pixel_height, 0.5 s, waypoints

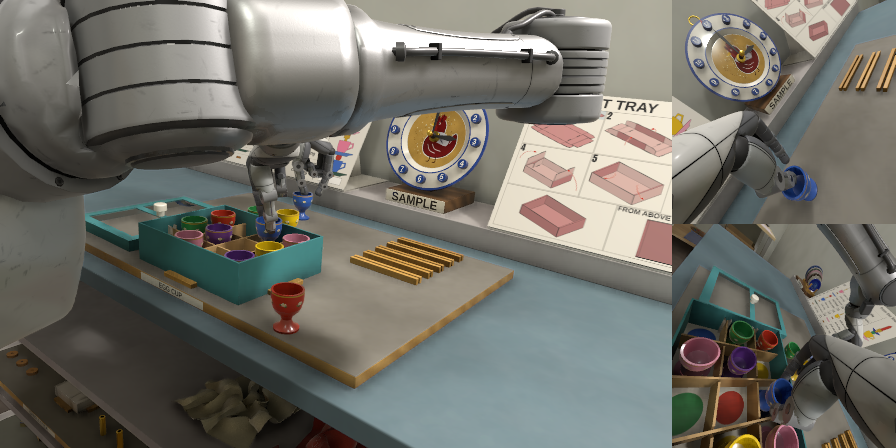R -95 256 842, 10 99 6, -29 -3 96, 21, tips 14 25 134, 17 76 135, 7 49 67, -11 47 60. L -32 268 1119, -2 100 0, -93 -2 -36, 5, tips 16 -35 135, 17 -66 136, 7 -47 80, -11 -43 72. Camera 349, 2 29 96, 100 -7 0

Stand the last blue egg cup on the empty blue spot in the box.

R265226078500500500502t500499500i500501500m500500500r500499500 L311192073499500500495t502492500i501509500m500500500r500500500
